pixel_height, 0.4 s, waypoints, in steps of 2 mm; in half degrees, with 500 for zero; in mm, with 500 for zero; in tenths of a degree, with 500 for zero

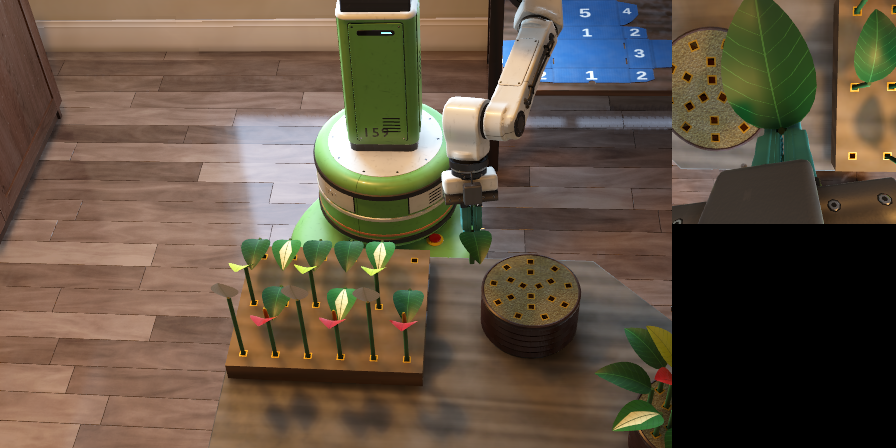R 139 1388 1341, 2 93 -37, -100 0 -5, 7. Base. Camera 2351, -6 71 71, 100 8 0

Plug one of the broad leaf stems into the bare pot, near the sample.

R545277478496479500493 B500500500
